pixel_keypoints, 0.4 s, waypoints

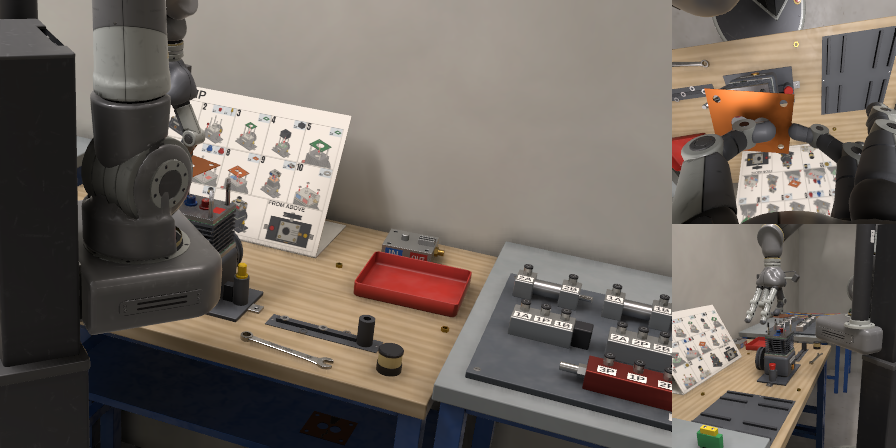R -305 -121 1656, -10 91 40, -86 -28 42, 15, tips 0 -22 158, 30 111 168, 0 16 159, -30 112 168. Base. Camera 1596, 9 -92 -39

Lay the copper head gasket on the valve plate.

R346315501348416502338412496t500503498i500500500m500495498r500505496 B500500500
